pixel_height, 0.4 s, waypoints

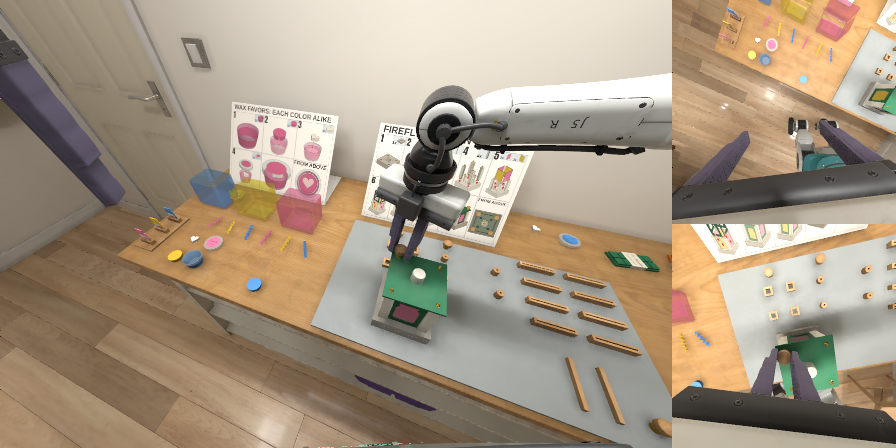R 134 365 285, 0 100 0, 77 0 -64, 24. L -300 139 169, 0 100 0, 98 0 22, 128. Base. Camera 542, 0 72 70, 100 0 0

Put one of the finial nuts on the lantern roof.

R400250171500500500490 L026199403 B500500500
